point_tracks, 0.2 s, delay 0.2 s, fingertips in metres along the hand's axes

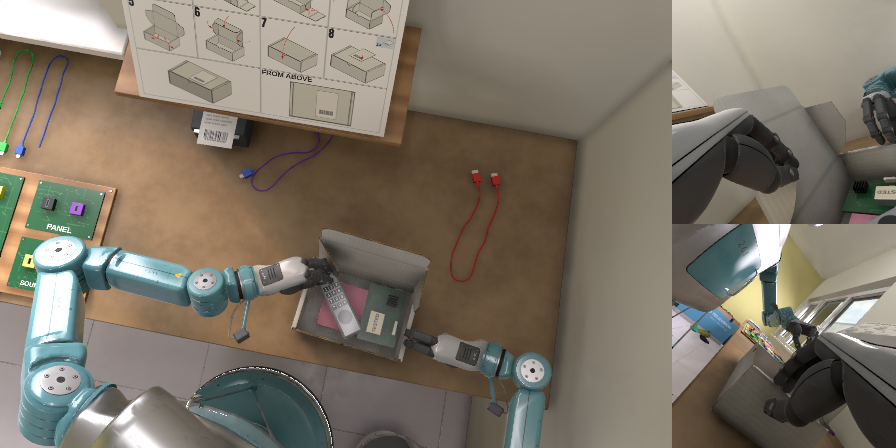R 159 237 1184, -59 -5 81, -73 -38 -56, 21, tips 15 29 125, 21 65 125, 4 65 125. L -20 105 1140, 71 12 69, -64 52 57, 0, tips 15 -41 124, 21 -51 125, 4 -49 124. Base. Camera 1286, 0 -22 -98
0: (461.1, 355.7, 1.088)
1: (421.8, 344.9, 1.196)
2: (408.3, 339.3, 1.173)
3 thumb: (0.015, 0.029, 0.125)
4 index: (0.021, 0.065, 0.125)
5 middle: (0.004, 0.065, 0.125)
10: (275.6, 274.2, 1.056)
11: (321.1, 280.2, 1.145)
12: (327.7, 275.3, 1.134)
13 thumb: (0.015, -0.041, 0.124)
14 index: (0.021, -0.051, 0.125)
15 middle: (0.004, -0.049, 0.124)
base: (0.000, 0.000, 0.000)

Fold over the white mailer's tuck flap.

0: (460.2, 355.3, 1.092)
1: (421.1, 344.9, 1.200)
2: (408.6, 339.6, 1.179)
5 middle: (0.004, 0.059, 0.124)
10: (247.6, 265.5, 1.067)
11: (294.3, 277.9, 1.154)
12: (301.1, 274.0, 1.142)
13 thumb: (0.015, -0.044, 0.123)
14 index: (0.021, -0.048, 0.124)
